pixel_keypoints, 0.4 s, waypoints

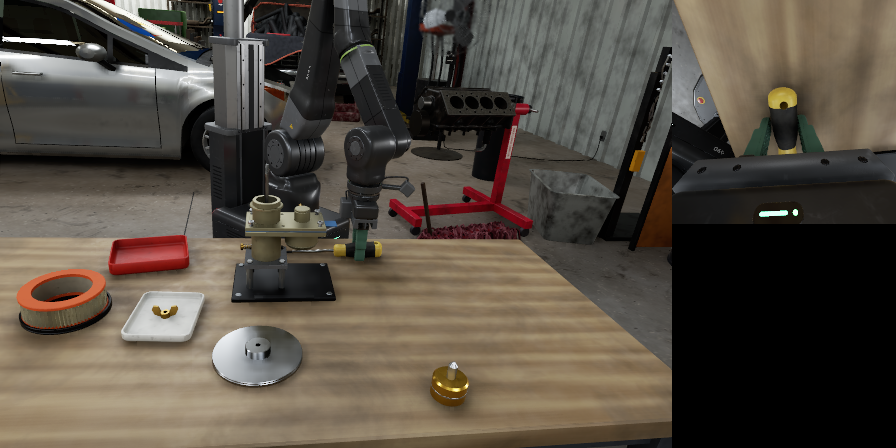R 47 55 976, -7 92 39, 8 40 -91, 36. Base. Camera 439, 7 -92 -39

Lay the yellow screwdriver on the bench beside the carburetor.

R526458501518527508523549493 B500500500
